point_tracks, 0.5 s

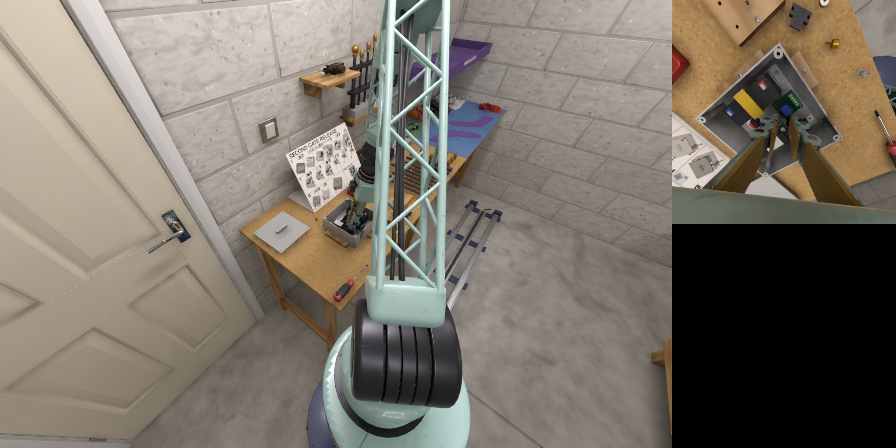R 72 -12 1064, -21 68 70, 11 73 -68, 20. Base. Head -51 47. Camera 1652, 0 -68 -73
0: (358.9, 199.9, 0.980)
1: (350.7, 217.1, 1.078)
2: (352.1, 223.7, 1.050)
base: (0.000, 0.000, 0.000)
head: (-0.883, 0.820)

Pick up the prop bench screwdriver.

0: (358.5, 190.4, 0.938)
1: (349.7, 206.7, 1.046)
2: (352.2, 218.5, 0.998)
